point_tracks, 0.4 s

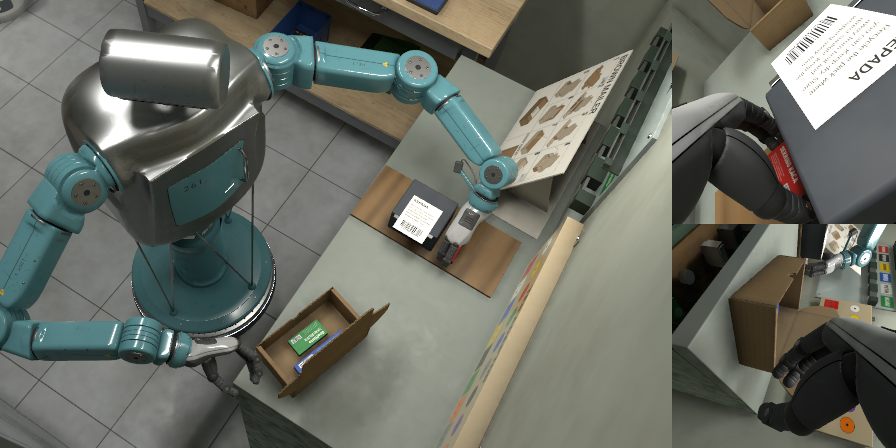R -181 311 1262, 49 83 27, 78 -56 28, 30, tips 15 24 124, 21 69 126, 4 69 125. L 268 50 1511, -7 46 88, 51 -75 43, 67, tips 15 -5 125, 21 -86 125, 5 -87 126. Base. Camera 2209, 8 -47 -88
0: (208.6, 334.6, 1.230)
1: (231.7, 390.5, 1.255)
2: (252.5, 374.6, 1.269)
3: (0.015, 0.024, 0.124)
4: (0.021, 0.069, 0.126)
5: (0.004, 0.069, 0.125)
10: (462.1, 220.8, 1.405)
11: (457.5, 230.6, 1.530)
12: (441.3, 258.9, 1.493)
13: (0.015, -0.005, 0.125)
14: (0.021, -0.086, 0.125)
15: (0.005, -0.087, 0.126)
base: (0.000, 0.000, 0.000)

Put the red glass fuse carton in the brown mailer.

0: (208.6, 334.6, 1.230)
1: (231.6, 390.5, 1.255)
2: (252.5, 374.5, 1.269)
10: (462.1, 220.7, 1.405)
11: (456.2, 233.0, 1.527)
12: (442.8, 256.2, 1.496)
13: (0.015, -0.012, 0.125)
14: (0.021, -0.081, 0.125)
15: (0.004, -0.086, 0.125)
